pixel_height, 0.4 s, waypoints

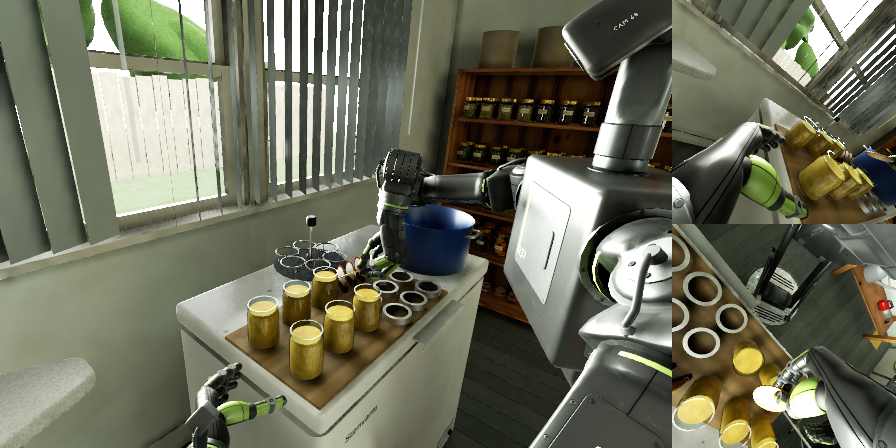R 74 338 681, -65 73 19, 58 65 -50, 0, tips 15 41 124, 23 54 125, 6 54 125, -10 42 56, -22 42 51. L -115 456 465, 58 21 79, 81 0 -59, 91, tips 15 6 125, 21 -100 126, 4 -100 125, -12 -100 122, -28 -100 105. Base. Camera 527, 1 34 94, 100 -4 0

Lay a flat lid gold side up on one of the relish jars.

R358301158526442518501t501510497i499496499m499495497r500500500l500500500 L254385071500500500499t500499500i500500499r500500500l500500500 B500500500
